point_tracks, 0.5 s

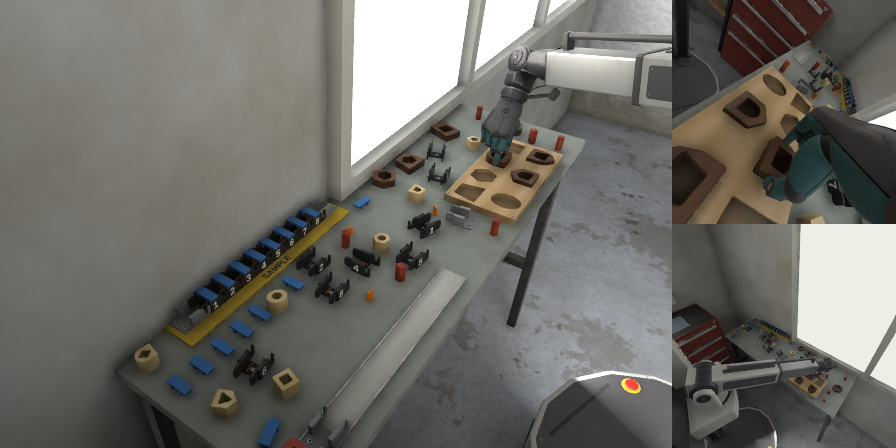R 415 -172 1394, 1 77 64, -57 53 -63, 28, tips 15 12 122, 15 77 123, 7 32 70, -8 29 64, -17 31 57. Base. Camera 761, 0 -79 -62
0: (508.3, 112.2, 1.317)
1: (502.8, 150.5, 1.409)
2: (495.6, 159.1, 1.379)
3: (0.015, 0.012, 0.122)
4: (0.015, 0.077, 0.123)
5: (0.007, 0.032, 0.070)
6: (-0.008, 0.029, 0.064)
7: (-0.017, 0.031, 0.057)
base: (0.000, 0.000, 0.000)

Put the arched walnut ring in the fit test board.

0: (508.9, 112.0, 1.321)
1: (501.7, 152.5, 1.406)
2: (496.9, 158.0, 1.385)
3: (0.014, 0.028, 0.119)
4: (0.017, 0.061, 0.121)
6: (-0.008, 0.029, 0.063)
7: (-0.017, 0.031, 0.058)
